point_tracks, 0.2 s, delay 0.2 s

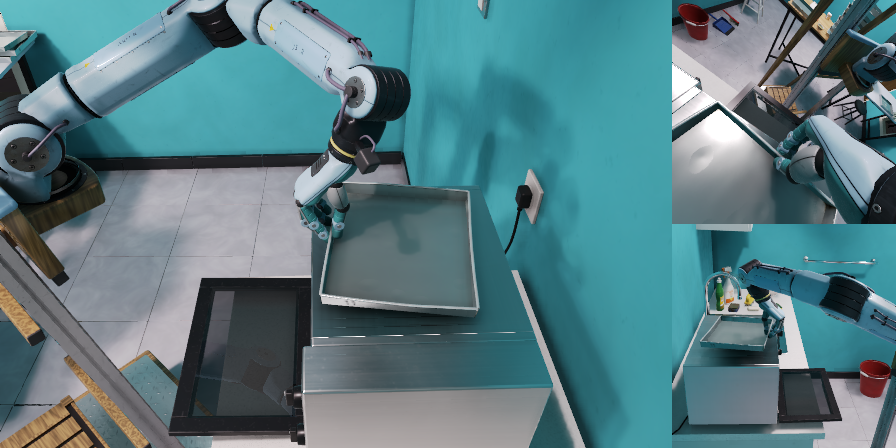R -6 12 903, 24 75 61, -97 21 12, 0, tips 16 41 124, 21 54 126, 7 52 124, -12 49 122, -28 50 109. Camera 893, -1 -77 -64
0: (311.0, 169.0, 0.829)
1: (337.1, 229.2, 0.902)
2: (324.9, 231.8, 0.904)
3: (0.016, 0.041, 0.124)
4: (0.021, 0.054, 0.126)
5: (0.007, 0.052, 0.124)
6: (-0.012, 0.049, 0.122)
7: (-0.028, 0.050, 0.109)

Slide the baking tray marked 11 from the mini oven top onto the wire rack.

0: (299.1, 152.3, 0.813)
1: (326.5, 216.1, 0.884)
2: (314.0, 218.8, 0.886)
3: (0.022, 0.082, 0.097)
4: (0.019, 0.026, 0.111)
5: (0.005, 0.040, 0.118)
6: (-0.011, 0.043, 0.118)
7: (-0.028, 0.049, 0.109)
